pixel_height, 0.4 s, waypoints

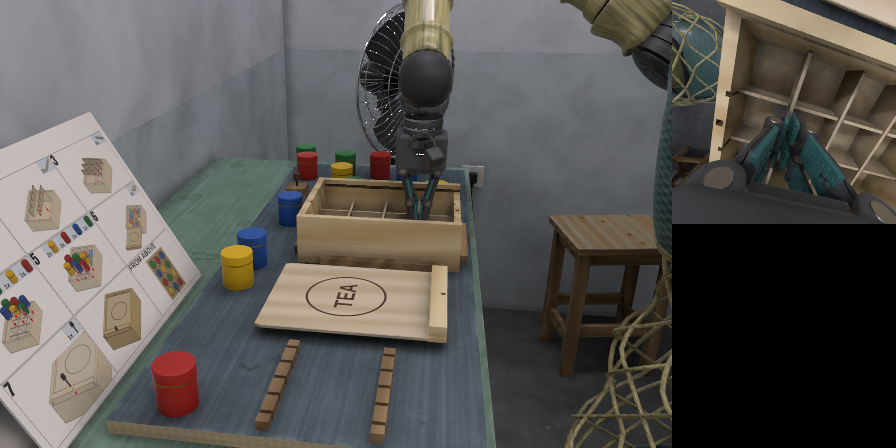R 137 400 1003, 0 100 0, -99 -1 16, 3. Base. Camera 469, 0 38 92, 100 1 0

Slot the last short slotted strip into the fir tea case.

R417219063500500500497 B500500500
